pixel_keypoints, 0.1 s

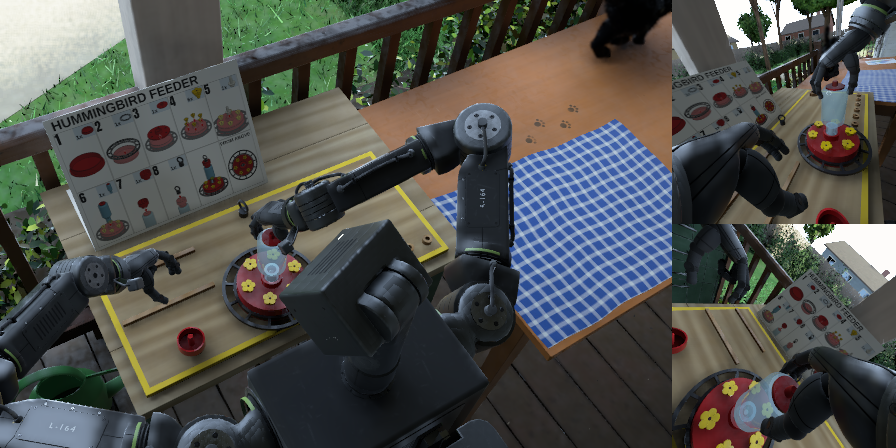R -123 33 1314, -7 61 79, -78 -52 34, 51, tips 12 8 105, 21 70 105, 6 71 105, -8 35 48, -18 35 44. L -307 111 1260, 42 59 69, -15 79 -59, 50, tips 13 -8 104, 20 -71 105, 5 -70 105, -8 -34 55, -18 -33 50. Base. Camera 1281, 8 -58 -81

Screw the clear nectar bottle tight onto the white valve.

R436467501438542499432508504t502525496i498487499m500487498r500500500l500500500 L292533500327611501338567499t500500500i501500499m500500500r500500500l500500500 B500500500
